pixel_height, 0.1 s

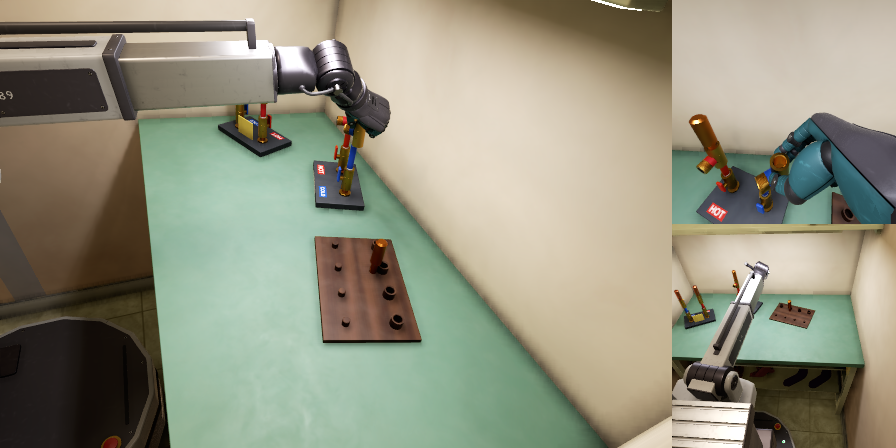R 115 363 795, -9 81 57, 99 1 14, 19, tips 14 29 122, 24 62 123, 6 64 122, -8 29 64, -17 31 57. Base. Camera 605, 10 64 76, 99 -15 0

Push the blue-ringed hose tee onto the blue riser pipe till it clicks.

R363118249500481501485t503518494i498491498m500493497r500500499l500500501 B500500500
